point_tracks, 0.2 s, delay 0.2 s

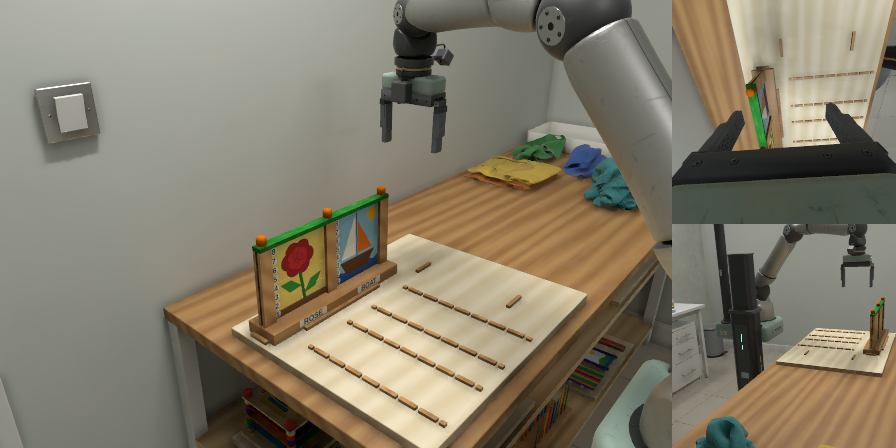R 141 -157 1023, 1 91 41, 73 27 -63, 104. Base. Camera 593, -2 -92 -40
0: (412.5, 74.1, 0.974)
1: (383.9, 134.1, 1.062)
2: (437.7, 145.4, 0.984)
base: (0.000, 0.000, 0.000)

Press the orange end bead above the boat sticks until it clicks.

0: (412.5, 73.9, 0.974)
1: (383.1, 134.1, 1.063)
2: (439.8, 145.3, 0.981)
